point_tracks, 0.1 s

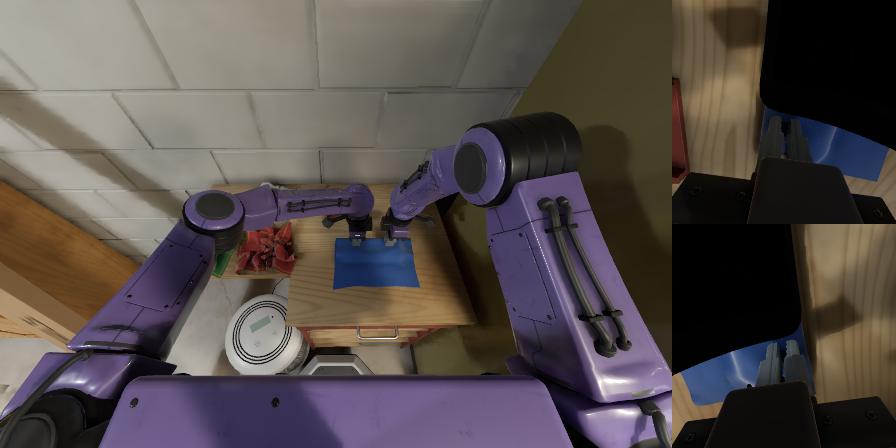R 180 57 757, -5 59 81, -1 -81 59, 8. L 68 56 757, 5 58 81, 0 81 -58, 8. Base. Head 0 54. Camera 1533, 0 -58 -81
0: (397.9, 218.2, 0.660)
1: (388.8, 243.3, 0.749)
2: (387.6, 236.2, 0.765)
10: (355.8, 218.4, 0.659)
11: (355.2, 243.2, 0.749)
12: (354.8, 236.1, 0.765)
base: (0.000, 0.000, 0.000)
head: (-0.001, 0.949)

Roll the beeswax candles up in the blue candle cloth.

0: (397.8, 218.3, 0.661)
1: (388.8, 243.5, 0.749)
2: (387.5, 236.2, 0.767)
10: (355.7, 218.8, 0.661)
11: (355.1, 243.6, 0.750)
12: (354.7, 236.2, 0.767)
head: (-0.001, 0.946)
